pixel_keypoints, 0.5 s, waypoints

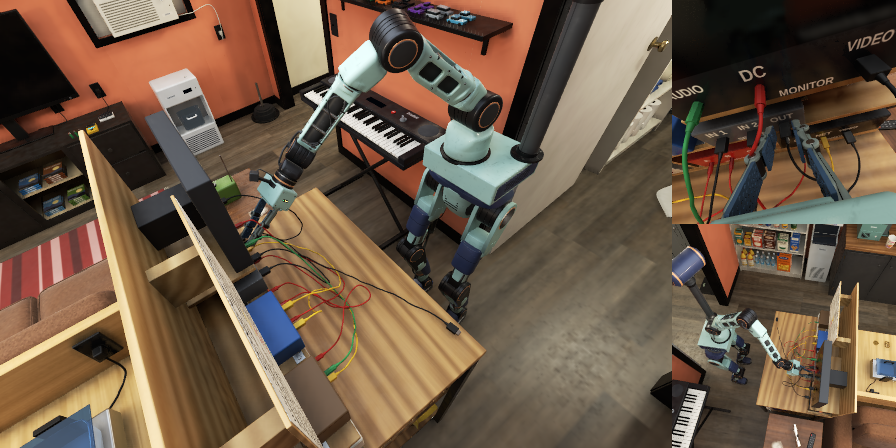R -248 33 941, -55 80 23, -58 -56 59, 29. Base. Camera 889, -11 -66 -74

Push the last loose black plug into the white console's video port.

R435469506418527506411511505
